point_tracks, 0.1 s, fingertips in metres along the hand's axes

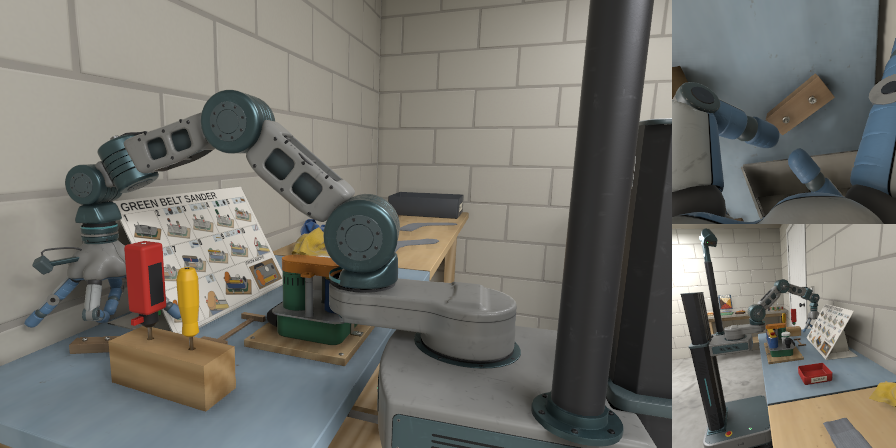R -423 187 812, -1 99 16, -18 -16 97, 20, tips 0 -19 127, 124 0 138, 0 19 128, -124 0 138. Base. Camera 370, 1 -99 -17
0: (101.4, 260.7, 0.793)
1: (103.1, 327.9, 0.793)
2: (110.0, 319.8, 0.831)
3 thumb: (0.000, -0.019, 0.127)
4 index: (0.124, 0.000, 0.138)
5 middle: (0.000, 0.019, 0.128)
6 ring: (-0.124, 0.000, 0.138)
base: (0.000, 0.000, 0.000)

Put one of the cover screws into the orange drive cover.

0: (101.4, 272.7, 0.797)
1: (103.0, 339.5, 0.798)
2: (109.8, 330.9, 0.836)
